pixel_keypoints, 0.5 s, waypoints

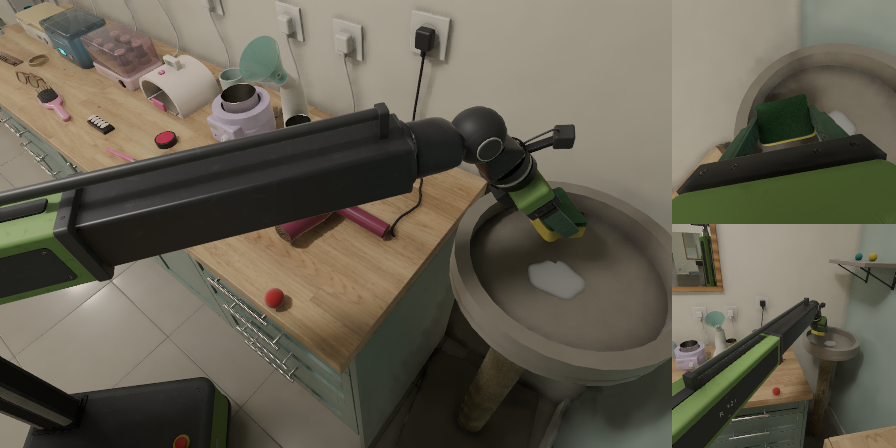R 366 -24 685, 71 36 60, 17 75 -64, 79. Camera 1538, -8 -64 -76

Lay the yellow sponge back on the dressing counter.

R678456543696469535723529543
